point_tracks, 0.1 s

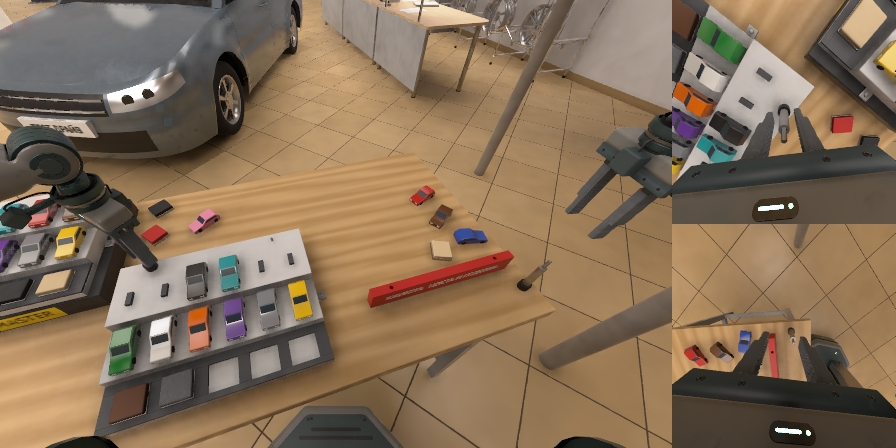R 502 -8 524, 0 67 74, 9 74 -67, 56. L -431 71 581, 0 67 75, -88 -35 32, 38. Base. Head 0 48. Camera 595, 0 -67 -74
0: (637.0, 170.0, 0.434)
1: (572.6, 205.8, 0.549)
2: (600.0, 233.6, 0.498)
10: (106.1, 218.1, 0.492)
11: (133.1, 249.8, 0.590)
12: (149.9, 260.0, 0.572)
base: (0.000, 0.000, 0.000)
head: (0.001, 0.837)

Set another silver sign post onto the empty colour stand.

0: (613.8, 198.3, 0.445)
1: (553.2, 228.0, 0.559)
2: (583.0, 256.6, 0.510)
10: (106.1, 218.1, 0.492)
11: (133.1, 249.8, 0.590)
12: (149.9, 260.1, 0.572)
base: (0.000, 0.000, -0.001)
head: (-0.002, 0.837)
